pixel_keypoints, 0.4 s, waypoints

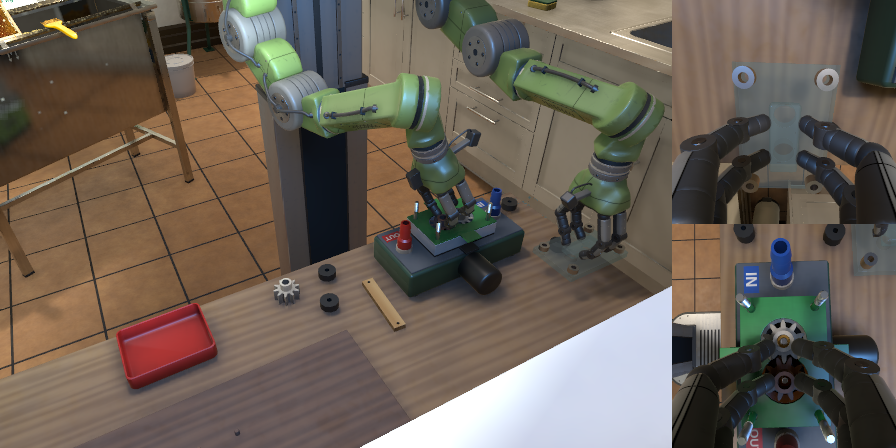R 209 -25 954, 36 62 69, 45 54 -71, 13, tips 18 -15 147, 18 15 146, -18 17 147, -18 -16 147. L 443 34 938, 3 79 61, -46 -54 71, 24, tips 18 20 146, 18 -20 146, -18 -20 146, -18 20 146. Base. Camera 1548, -3 -79 -61

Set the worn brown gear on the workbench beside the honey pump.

R598399491607461494620477489t500500499i500500500m500497499r500503499 L763443499738520494751533505t500494498i500511496m500512496r500488496 B500500500
